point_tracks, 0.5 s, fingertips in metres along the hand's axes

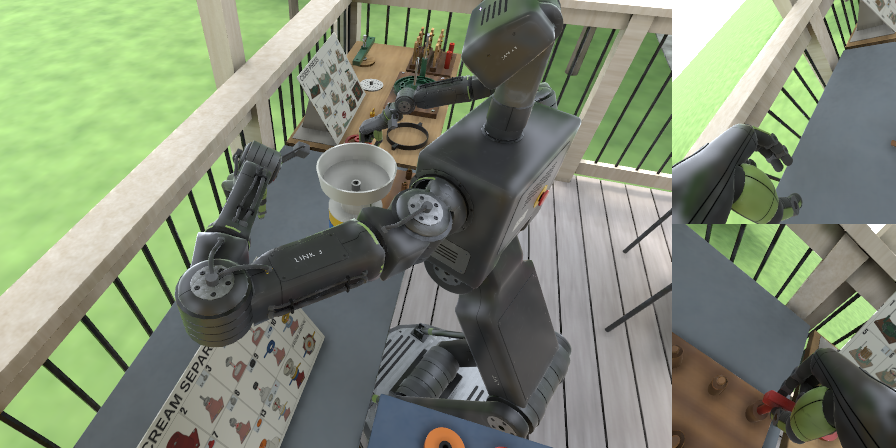R 116 -259 1450, 0 70 71, -95 -21 22, 1, tips 15 35 124, 17 57 125, 6 44 68, -10 40 60, -21 40 54. L -184 -38 945, 2 70 72, 61 56 -56, 33, tips 15 -22 124, 23 -70 125, 6 -71 125, -10 -40 66, -21 -39 60. Base. Camera 964, -1 -69 -72
0: (370.3, 118.4, 1.364)
1: (371.2, 149.2, 1.448)
2: (365.5, 148.2, 1.452)
3 thumb: (0.015, 0.035, 0.124)
4 index: (0.017, 0.057, 0.125)
5 middle: (0.006, 0.044, 0.068)
6 ring: (-0.010, 0.040, 0.060)
7 little: (-0.021, 0.040, 0.054)
10: (245.2, 164.3, 0.859)
11: (260.1, 212.9, 0.930)
12: (248.4, 200.2, 0.960)
13 thumb: (0.015, -0.022, 0.124)
14 index: (0.023, -0.070, 0.125)
15 middle: (0.006, -0.071, 0.125)
16 ring: (-0.010, -0.040, 0.066)
17 little: (-0.021, -0.039, 0.060)
base: (0.000, 0.000, 0.000)

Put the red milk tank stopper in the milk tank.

0: (370.9, 110.1, 1.343)
1: (371.7, 141.9, 1.426)
2: (366.1, 140.9, 1.430)
3 thumb: (0.017, 0.050, 0.118)
4 index: (0.019, 0.042, 0.120)
5 middle: (0.006, 0.044, 0.064)
6 ring: (-0.010, 0.041, 0.058)
7 little: (-0.021, 0.041, 0.052)
10: (245.2, 164.4, 0.859)
11: (260.1, 213.0, 0.930)
12: (248.4, 200.2, 0.960)
15 middle: (0.006, -0.072, 0.125)
16 ring: (-0.010, -0.040, 0.065)
